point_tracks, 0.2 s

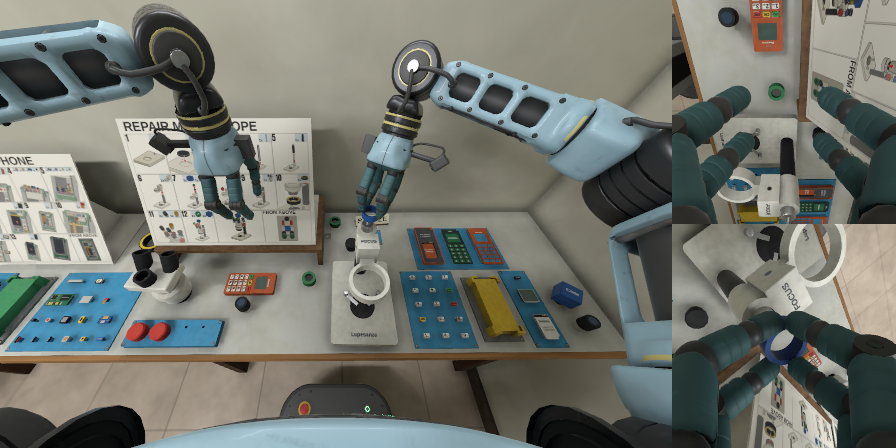R 72 -32 432, -23 86 45, -45 32 -83, 1, tips 19 -8 129, 19 9 130, -19 10 130, -19 -11 130. L -169 -42 405, 1 64 77, 2 -77 64, 42, tips 19 29 131, 19 -29 131, -19 -30 131, -19 30 131. Base. Head 0 50. Camera 1369, 0 -64 -77
0: (393.9, 142.6, 0.378)
1: (373.9, 204.9, 0.441)
2: (370.5, 207.7, 0.424)
3: (0.019, -0.008, 0.129)
4: (0.019, 0.009, 0.130)
5: (-0.019, 0.010, 0.130)
6: (-0.019, -0.011, 0.130)
10: (213.6, 137.6, 0.313)
11: (246.2, 188.0, 0.425)
12: (236.4, 212.2, 0.385)
13: (0.019, 0.029, 0.131)
14: (0.019, -0.029, 0.131)
15: (-0.019, -0.030, 0.131)
16: (-0.019, 0.030, 0.131)
base: (0.000, 0.000, 0.000)
head: (-0.001, 0.872)

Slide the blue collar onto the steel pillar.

0: (394.1, 142.9, 0.378)
1: (373.7, 205.1, 0.441)
2: (370.4, 207.7, 0.424)
3: (0.019, -0.005, 0.128)
4: (0.019, 0.001, 0.125)
5: (-0.018, -0.001, 0.125)
6: (-0.019, -0.001, 0.125)
10: (213.6, 137.6, 0.313)
11: (246.2, 187.9, 0.426)
12: (236.2, 212.4, 0.385)
14: (0.019, -0.030, 0.131)
15: (-0.019, -0.030, 0.132)
head: (-0.003, 0.871)
